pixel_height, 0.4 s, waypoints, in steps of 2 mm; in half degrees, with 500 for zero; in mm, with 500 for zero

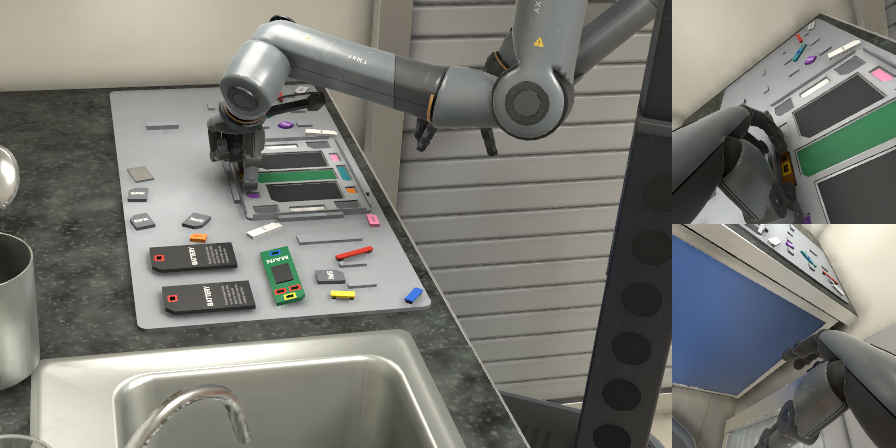R 244 779 1733, 0 100 0, -99 0 16, 96, tips 17 -13 122, 29 106 123, 6 107 125, -18 107 121. L -100 717 1447, 1 100 1, 37 1 -93, 22, tips 17 -20 108, 26 -72 109, 6 -45 64, -14 -42 56. Camera 1546, 2 48 88, 100 -5 0

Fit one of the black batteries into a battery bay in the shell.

Rt500500500i500500500m500500500r500500500 L220186433499502500520t500515513i501484513m500501510r500502509
